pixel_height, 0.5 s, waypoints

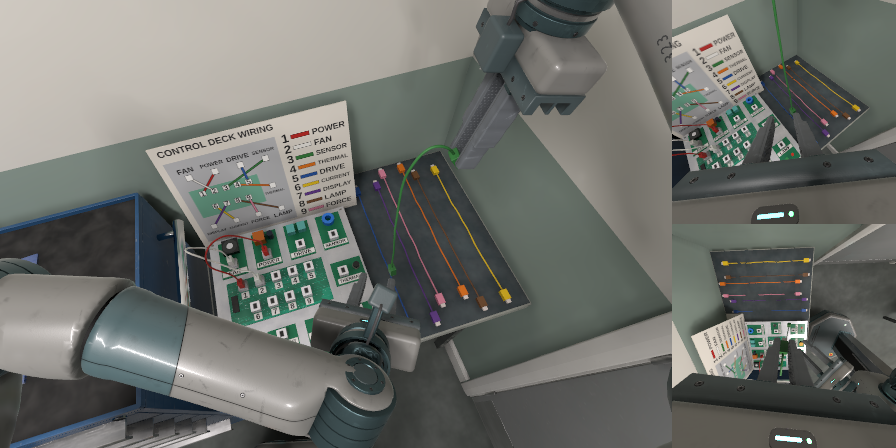R 145 339 291, -16 99 -1, 12 0 -99, 15. L 39 547 192, 17 70 70, 97 0 -24, 35. Base. Camera 805, -4 87 49, 100 5 0

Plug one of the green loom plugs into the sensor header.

R464160474500534512486 L375284258 B500500500
